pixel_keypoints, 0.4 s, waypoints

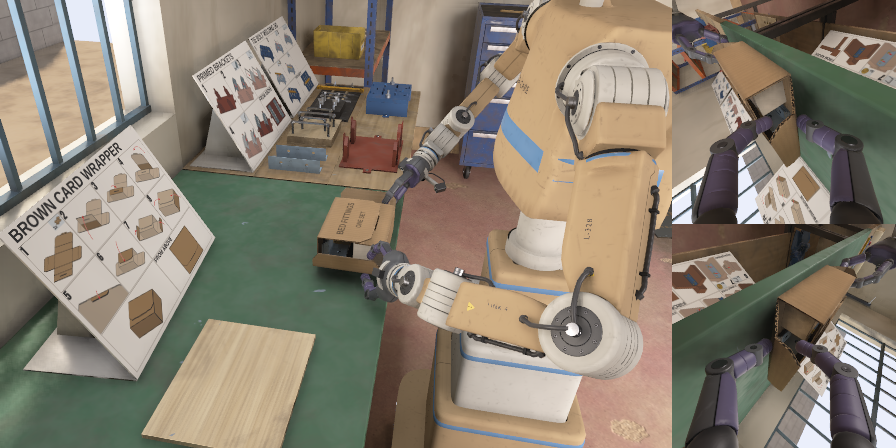R 120 -48 1271, -64 70 -33, 4 -40 -91, 26, tips 0 -21 146, 0 22 147. L 66 85 1051, -31 -8 95, -25 97 -1, 27, tips 0 22 147, 0 -21 147. Base. Camera 664, 2 -85 -52

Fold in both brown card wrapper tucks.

R582418503551475506555460501t500500499i500501500 L563582492533585493540547493t500499499i500498500 B500499500
